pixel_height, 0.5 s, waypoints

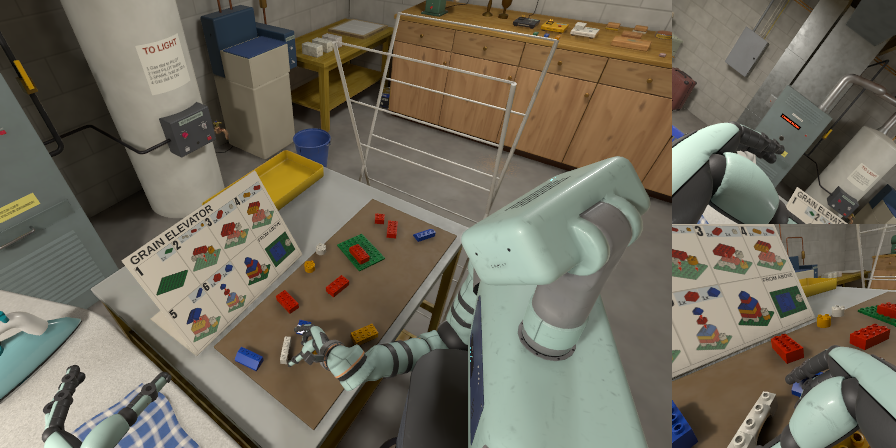R -114 852 493, -77 63 7, 8 0 100, 54, tips 12 -6 104, 12 85 105, 5 36 62. L -241 397 192, 7 13 99, 100 -3 -7, 81, tips 13 10 103, 18 -89 104, 3 -89 105. Base. Camera 893, -1 68 74, 100 1 0

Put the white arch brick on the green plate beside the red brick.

R287348025500501500492t500505500i500494500m500501499 L116378496 B500500500
